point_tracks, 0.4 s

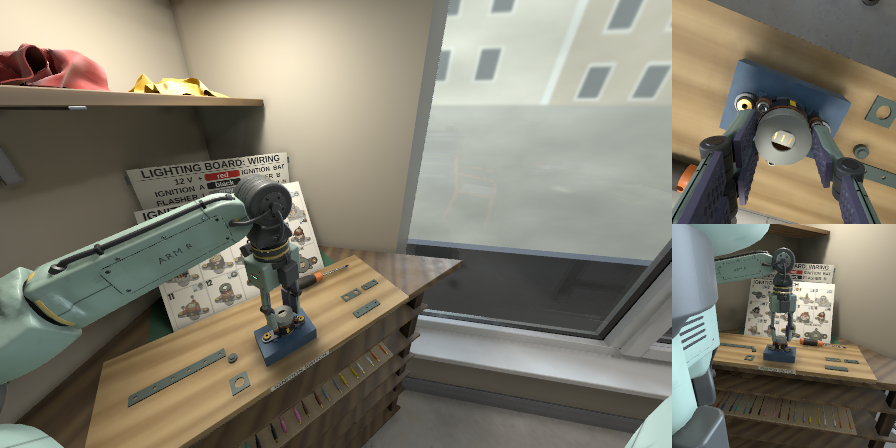R -112 179 462, 0 88 47, -57 39 -72, 41. Base. Camera 483, 0 -88 -47
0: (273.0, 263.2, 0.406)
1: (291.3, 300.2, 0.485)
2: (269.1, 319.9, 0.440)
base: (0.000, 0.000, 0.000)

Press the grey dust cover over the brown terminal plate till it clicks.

0: (273.0, 263.2, 0.406)
1: (294.1, 297.7, 0.491)
2: (265.7, 323.0, 0.434)
